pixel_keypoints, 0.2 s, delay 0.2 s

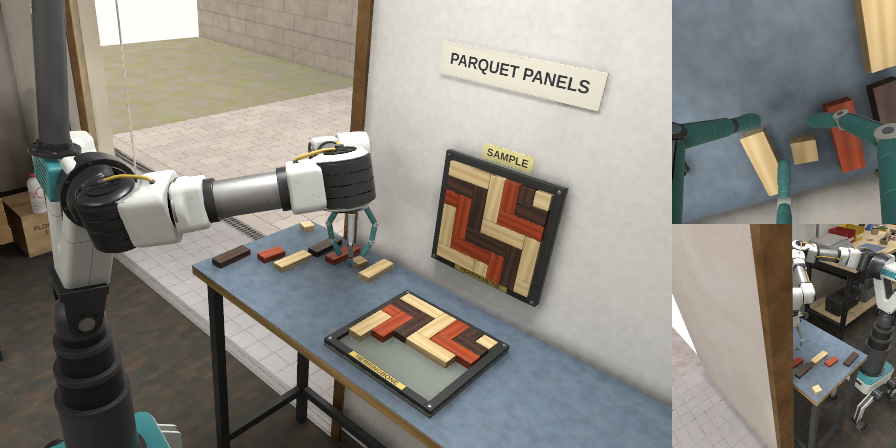R 39 81 1469, 0 87 49, 6 -49 87, 57, tips 0 -35 199, 30 17 199, -30 18 199. Base. Camera 797, 5 -89 -46

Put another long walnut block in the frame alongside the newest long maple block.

R495459569490530564497508565t500501500i500500500m500500500 B500500500
